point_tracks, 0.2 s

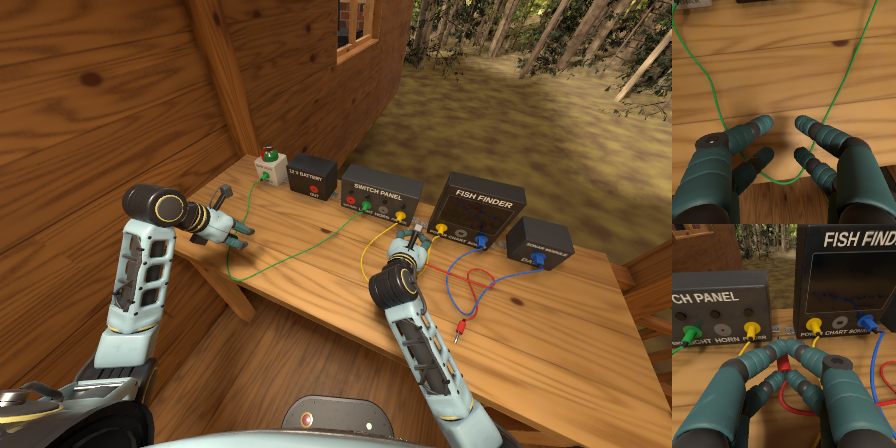R 204 40 590, 45 -34 83, 87 37 -33, 0, tips 19 -2 131, 19 7 133, -19 10 132, -19 -7 131. L -245 27 583, 26 26 93, 85 40 -35, 20, tips 19 18 131, 19 -18 131, -19 -18 131, -19 18 131. Base. Camera 565, 0 -67 -74
0: (403.1, 259.9, 0.491)
1: (408.5, 236.9, 0.594)
2: (416.0, 239.8, 0.587)
3: (0.019, -0.002, 0.131)
4: (0.019, 0.007, 0.133)
5: (-0.019, 0.010, 0.132)
6: (-0.019, -0.007, 0.131)
10: (203.6, 220.5, 0.471)
11: (246.2, 236.4, 0.576)
12: (235.6, 230.1, 0.590)
13: (0.019, 0.018, 0.131)
14: (0.019, -0.018, 0.131)
15: (-0.019, -0.018, 0.131)
16: (-0.019, 0.018, 0.131)
base: (0.000, 0.000, 0.000)

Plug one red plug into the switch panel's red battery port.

0: (402.7, 260.0, 0.490)
1: (408.3, 236.9, 0.593)
2: (415.8, 239.9, 0.586)
3: (0.019, 0.025, 0.111)
4: (0.019, -0.036, 0.097)
5: (-0.019, -0.034, 0.098)
6: (-0.019, 0.032, 0.099)
10: (203.0, 220.7, 0.471)
11: (245.8, 236.5, 0.575)
12: (235.2, 230.3, 0.589)
base: (0.010, 0.055, 0.002)
